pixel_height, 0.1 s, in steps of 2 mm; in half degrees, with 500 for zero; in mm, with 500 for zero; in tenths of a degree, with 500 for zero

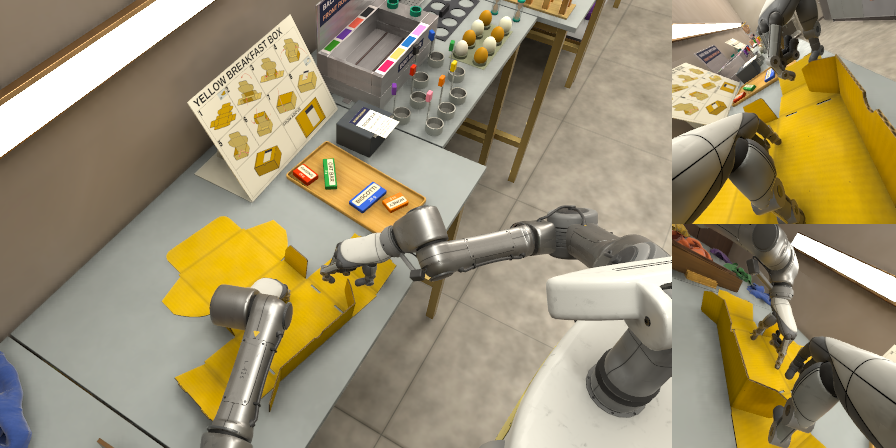R 21 1098 708, -24 97 -1, -97 -24 0, 26, tips 15 21 122, 17 81 124, 7 47 80, -11 43 72. L -131 1153 652, -1 100 -1, -36 -1 -93, 66, tips 10 4 134, 16 -111 135, 6 -47 80, -10 -43 71. Base. Camera 1969, 0 78 62, 100 0 0

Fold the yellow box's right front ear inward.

R338289424500495500500t500500500i499500500m500500500r500500500 L275321401498500499486t500491502i501515503m500500496r500500497 B500500500
